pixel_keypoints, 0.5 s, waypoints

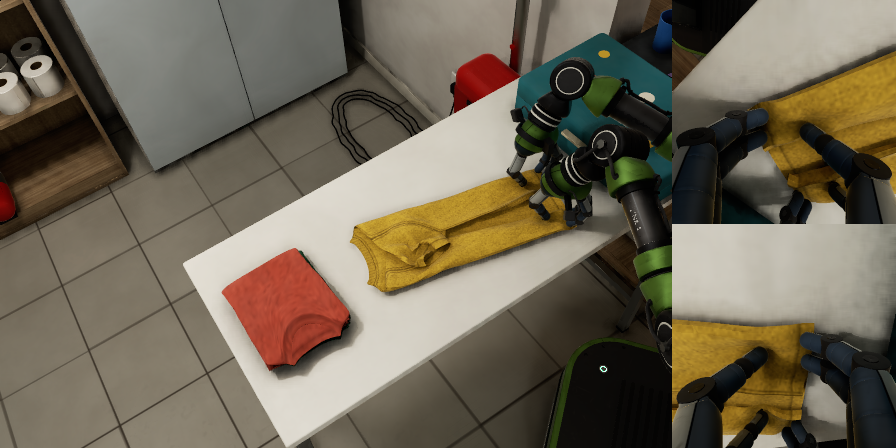R 412 -102 1392, 16 61 78, 88 -44 16, 30, tips 0 -24 146, 12 23 147, -12 23 147. L 445 -17 1327, 16 52 84, -97 -8 23, 29, tips 0 24 145, 12 -23 146, -12 -23 146. Base. Camera 1136, -12 -58 -81

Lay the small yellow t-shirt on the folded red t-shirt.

R695368500685434501698423499t500509500i500491500m500491500 L724435503708485501726487504t500492500i500506500m500509500 B500500500
